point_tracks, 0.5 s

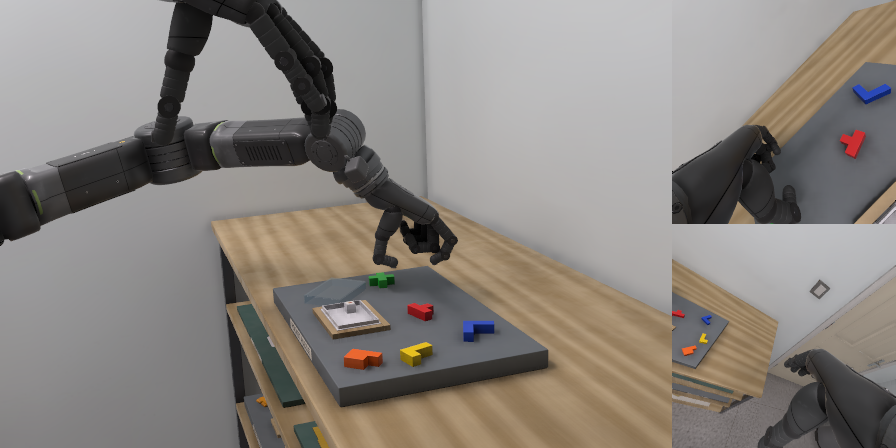R -72 -75 571, 6 97 24, 100 -6 2, 96, tips 15 -12 123, 21 106 124, 4 106 125, -13 107 122, -28 104 102. L 115 65 1119, 6 97 24, -100 7 -6, 30, tips 16 -16 107, 16 -78 107, 6 -43 75, -10 -40 66, -22 -39 60. Camera 401, -6 -97 -24
0: (225.8, -44.0, 0.542)
1: (163.0, 128.2, 0.570)
2: (316.9, 119.0, 0.573)
3: (0.015, -0.012, 0.123)
4: (0.021, 0.106, 0.124)
5: (0.004, 0.106, 0.125)
6: (-0.013, 0.107, 0.122)
7: (-0.028, 0.104, 0.102)
10: (410.4, 187.7, 1.090)
11: (396.4, 268.5, 1.118)
12: (429.6, 266.0, 1.121)
13: (0.016, -0.016, 0.107)
14: (0.016, -0.078, 0.107)
15: (0.006, -0.043, 0.075)
16: (-0.010, -0.040, 0.066)
17: (-0.022, -0.039, 0.060)

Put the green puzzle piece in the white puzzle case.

0: (225.2, -44.2, 0.543)
1: (162.8, 128.1, 0.570)
2: (316.6, 118.7, 0.573)
10: (394.7, 185.1, 1.106)
11: (386.4, 267.6, 1.119)
12: (408.8, 259.7, 1.151)
16: (-0.010, -0.040, 0.067)
17: (-0.021, -0.039, 0.060)
